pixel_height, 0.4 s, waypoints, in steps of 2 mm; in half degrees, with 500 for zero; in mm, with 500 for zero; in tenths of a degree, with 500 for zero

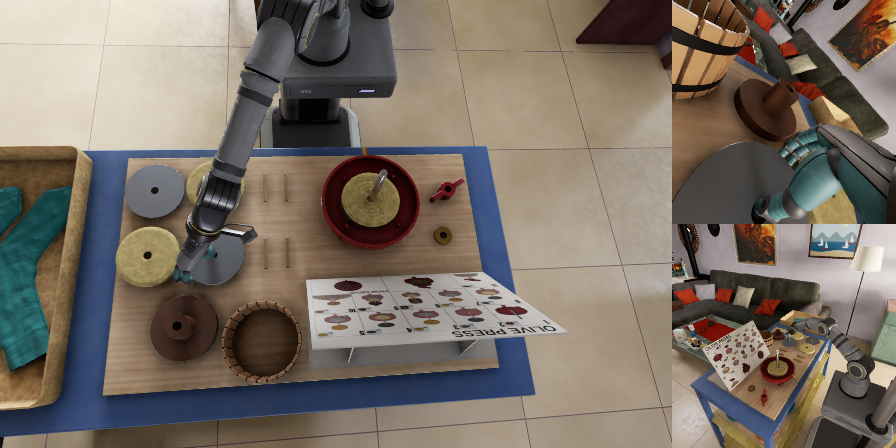R -215 833 166, -4 100 -5, -65 -6 -76, 50, tips 12 6 105, 18 68 105, 4 67 106. Base. Camera 1692, 8 95 31, 100 -9 0

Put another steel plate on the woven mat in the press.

R195264442500500500485t501521498i499488499m500493499 B500500500
